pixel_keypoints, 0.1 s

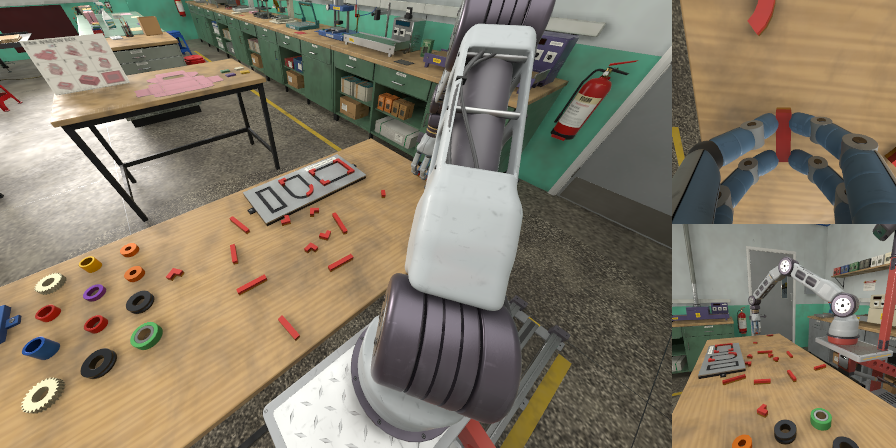R 318 -189 877, -1 68 73, -75 48 -45, 8, tips 18 -12 147, 18 12 147, -18 11 146, -18 -13 146. Base. Head -36 47. Camera 574, 0 -68 -74

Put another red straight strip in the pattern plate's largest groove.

R583374496576418493574420499t500512495i500482492m500484493r500515494 B500500500 E501500
